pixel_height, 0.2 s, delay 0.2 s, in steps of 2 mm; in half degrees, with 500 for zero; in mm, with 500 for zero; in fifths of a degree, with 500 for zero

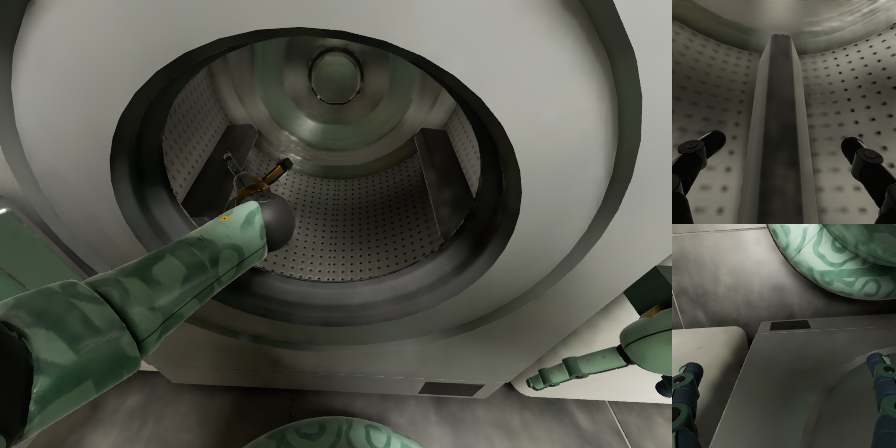R 207 255 74, 0 100 -1, -100 0 5, 83, tips 0 -50 96, 0 49 97. L -143 289 388, -37 28 88, 50 86 -6, 62, tips 0 36 97, 0 -36 97. Head 3 46. Camera 653, 0 72 70, 100 0 0

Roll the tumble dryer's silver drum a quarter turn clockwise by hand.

R602384199 L242174181502496501499t500500500i500500500
